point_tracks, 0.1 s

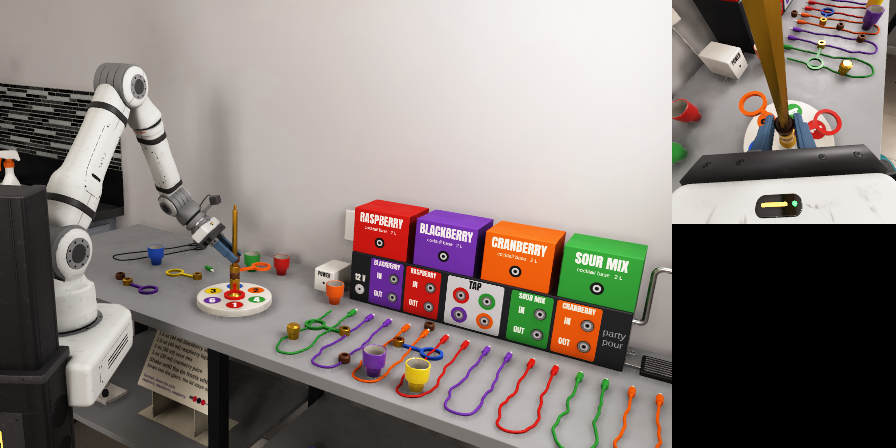R -284 90 1625, 71 69 11, -10 25 -96, 27. Base. Camera 1518, 5 -97 -26
0: (201.7, 225.4, 1.612)
1: (235.6, 252.5, 1.648)
2: (231.1, 257.7, 1.603)
base: (0.000, 0.000, 0.000)

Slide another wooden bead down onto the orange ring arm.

0: (201.8, 228.7, 1.615)
1: (234.4, 257.1, 1.638)
2: (232.5, 259.4, 1.618)
